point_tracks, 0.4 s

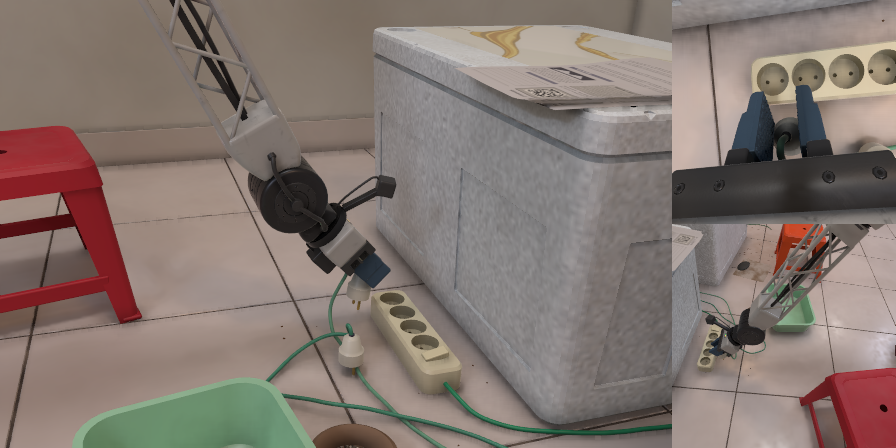R 53 66 978, 63 59 50, 34 37 -86, 23. Camera 548, 2 -92 -39
0: (318.7, 219.6, 0.917)
1: (365.5, 262.0, 0.996)
2: (376.6, 274.5, 0.959)

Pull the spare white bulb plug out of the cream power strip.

0: (310.8, 237.5, 0.935)
1: (350.7, 288.1, 1.006)
2: (355.8, 294.3, 0.989)
